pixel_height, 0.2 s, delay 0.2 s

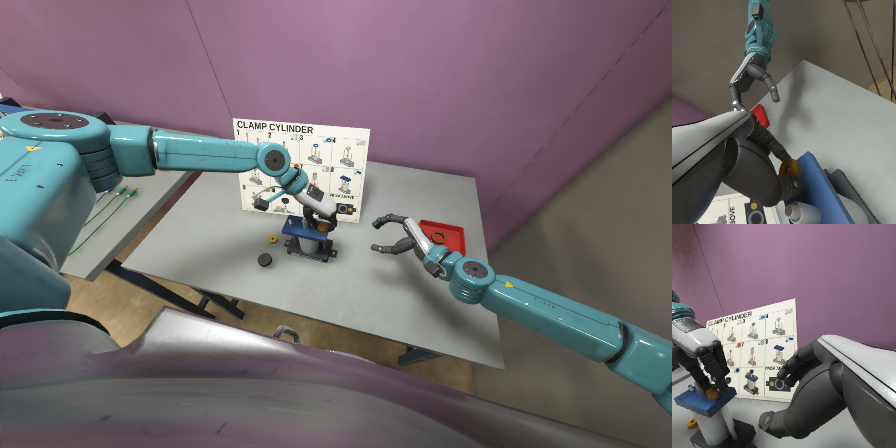R 105 480 308, -83 50 23, 15 -19 97, 46, tips 15 17 125, 21 77 125, 4 77 125. L -36 493 345, -1 100 0, -98 -1 20, 10, tips 16 -30 124, 16 -65 125, 6 -45 63. Base. Head 14 54. Camera 633, 0 81 58, 100 0 0

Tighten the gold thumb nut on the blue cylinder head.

R376235154500500500501t500499500m500500500 L322226141500594500490t501479492i502521492m500500500 B500500500
